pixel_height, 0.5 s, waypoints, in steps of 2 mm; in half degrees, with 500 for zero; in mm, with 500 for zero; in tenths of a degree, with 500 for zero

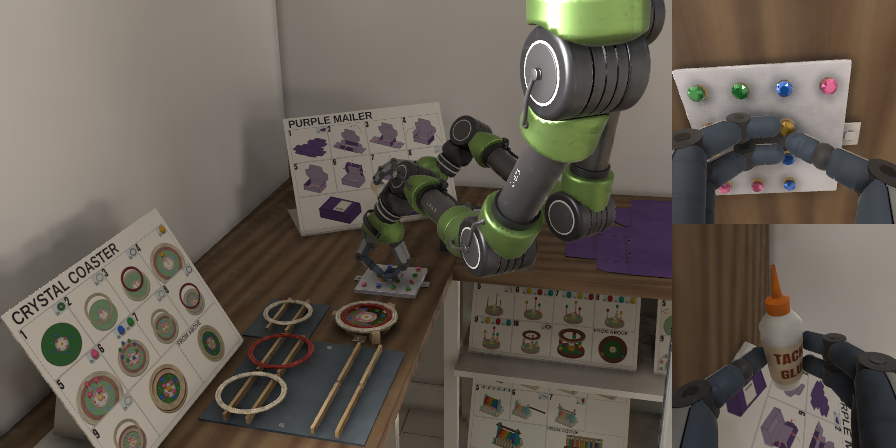R 75 614 1726, -98 21 1, -21 -98 -4, 26, tips 0 -22 145, 12 21 146, -12 22 146. L 65 750 1532, 0 100 0, -90 0 44, 2, tips 0 10 129, 12 -11 131, -12 -7 129. Base. Camera 1546, -2 38 93, 100 5 0

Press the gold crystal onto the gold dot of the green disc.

R381186466500500500485t500508498i500493498m500493498 L383272403500500500498t500497498i500505498m500500500 B500500500
